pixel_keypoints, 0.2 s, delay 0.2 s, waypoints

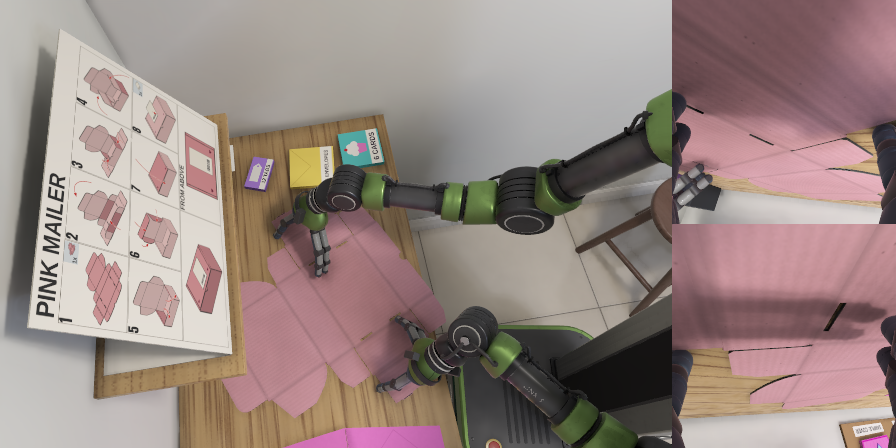R -86 64 1219, -26 78 56, 73 54 -42, 126, tips 0 -75 145, 12 74 147, -12 74 147. L 122 278 1105, -44 11 89, -35 89 -28, 126, tips 0 73 146, 12 -74 147, -12 -74 147. Base. Camera 1966, -5 -43 -90

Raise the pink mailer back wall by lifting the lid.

R491463509458502507504550508t500501501 L585710499542747501565649499t500502499 B500500500
